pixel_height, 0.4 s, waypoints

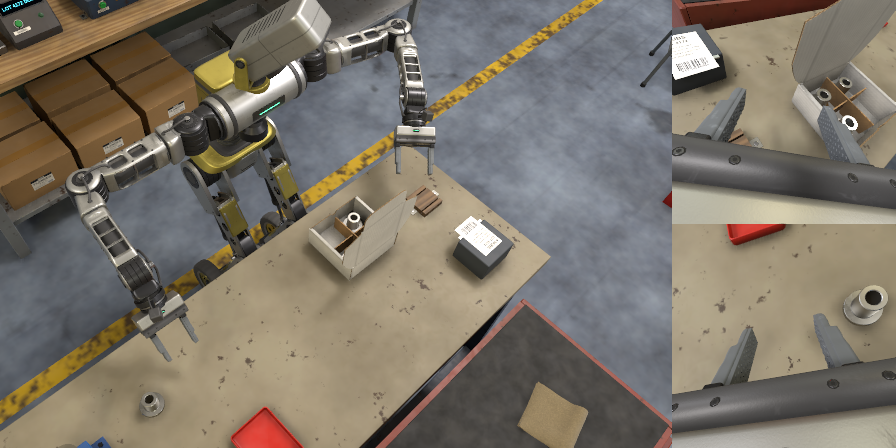R -257 1325 549, 44 75 -49, -74 0 -67, 62. L 323 1257 1066, 2 46 -89, -100 0 -2, 78. Base. Camera 1429, 7 82 57, 100 -8 0

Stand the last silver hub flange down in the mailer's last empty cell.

R139382094499500500500 L413169173 B500500500
